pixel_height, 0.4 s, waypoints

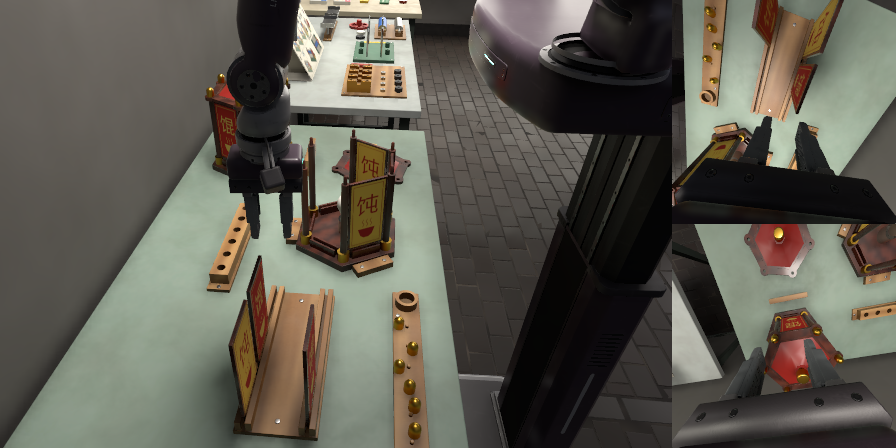R -108 327 1178, -1 100 0, -9 0 -100, 55. L -89 419 562, 0 100 1, -100 0 -4, 35. Base. Camera 646, 1 59 81, 100 -1 0

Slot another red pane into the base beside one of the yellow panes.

R288038319 L253274174499514500500 B500500500
